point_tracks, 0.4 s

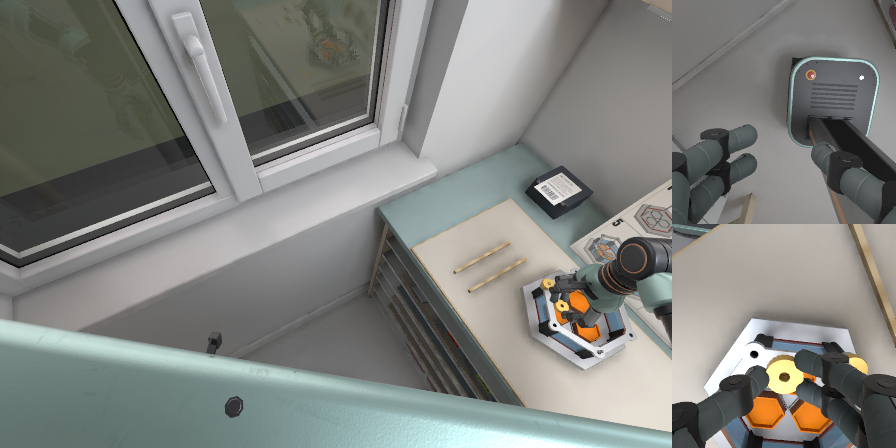R 496 177 696, 0 52 86, -4 -86 52, 17, tips 0 -19 145, 12 15 146, -12 15 147. L -225 330 641, 0 52 86, 99 13 -8, 38, tips 0 28 146, 12 -27 147, -12 -27 147. Base. Camera 826, 0 -52 -86
0: (602.4, 284.8, 0.593)
1: (566.5, 312.8, 0.686)
2: (559.5, 295.9, 0.705)
3: (0.000, -0.019, 0.145)
4: (0.012, 0.015, 0.146)
5: (-0.012, 0.015, 0.147)
10: (201.2, 382.2, 0.538)
11: (236.6, 390.0, 0.639)
12: (208.7, 385.1, 0.643)
13: (0.000, 0.028, 0.146)
14: (0.012, -0.027, 0.147)
15: (-0.012, -0.027, 0.147)
base: (0.000, 0.000, 0.000)

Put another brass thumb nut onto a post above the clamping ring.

0: (627.6, 277.5, 0.600)
1: (590.2, 301.5, 0.698)
2: (580.3, 293.9, 0.707)
3: (0.000, -0.008, 0.141)
4: (0.012, 0.007, 0.143)
5: (-0.012, 0.006, 0.143)
10: (201.1, 382.2, 0.538)
11: (236.5, 390.0, 0.639)
12: (208.6, 385.0, 0.643)
